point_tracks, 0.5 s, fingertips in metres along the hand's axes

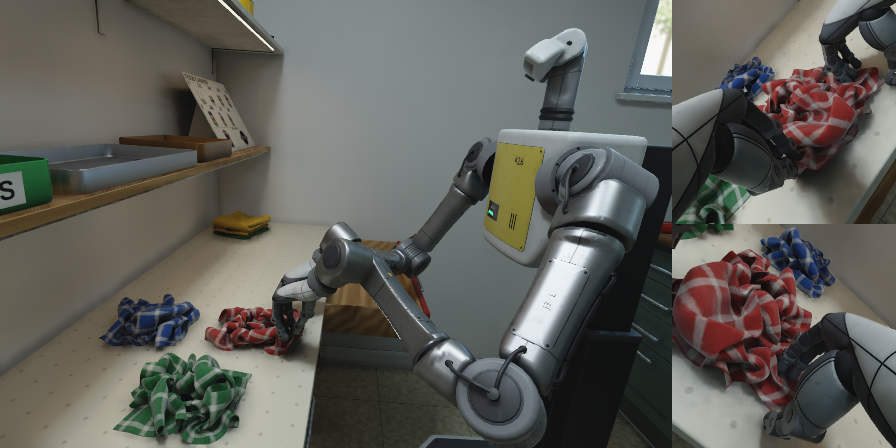R -109 235 1004, -9 96 26, -99 -6 -11, 44, tips 14 21 134, 25 80 136, 7 81 135, -12 81 131. L -95 236 826, -12 95 28, 89 23 -40, 0, tips 18 -48 133, 28 -57 135, 7 -55 134, -11 -52 132. Base. Camera 1313, 7 -96 -26
0: (297.4, 269.0, 0.972)
1: (306.5, 310.8, 1.007)
2: (282.8, 309.9, 1.000)
3 thumb: (0.014, 0.021, 0.134)
4 index: (0.025, 0.080, 0.136)
5 middle: (0.007, 0.081, 0.135)
6 ring: (-0.012, 0.081, 0.131)
10: (297.0, 280.4, 0.792)
11: (296.1, 331.2, 0.822)
12: (288.5, 328.1, 0.830)
13 thumb: (0.018, -0.048, 0.133)
14 index: (0.028, -0.057, 0.135)
15 middle: (0.007, -0.055, 0.134)
16 ring: (-0.011, -0.052, 0.132)
base: (0.000, 0.000, 0.000)

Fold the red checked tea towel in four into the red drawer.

0: (297.5, 270.7, 0.974)
1: (306.7, 312.4, 1.008)
2: (282.8, 311.6, 1.002)
3 thumb: (0.013, 0.020, 0.134)
4 index: (0.024, 0.080, 0.136)
10: (297.0, 280.5, 0.792)
11: (296.1, 331.2, 0.822)
12: (288.4, 328.1, 0.830)
13 thumb: (0.022, -0.081, 0.115)
14 index: (0.020, -0.036, 0.125)
15 middle: (0.006, -0.045, 0.129)
